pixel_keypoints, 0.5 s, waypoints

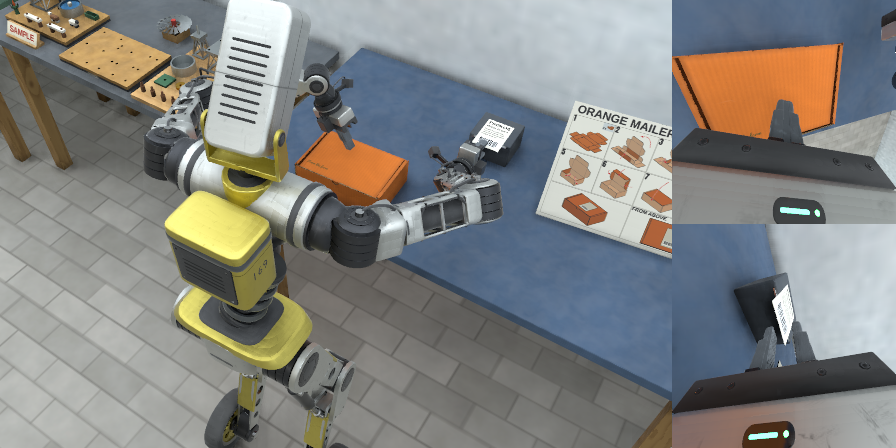R 388 -200 1762, 54 -49 69, 10 -77 -62, 24. L 34 -208 1718, 38 67 64, 60 35 -72, 0. Base. Camera 1285, -1 -66 -75

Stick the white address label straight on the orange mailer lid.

R630408514645390513649370513 L494326500 B500500500
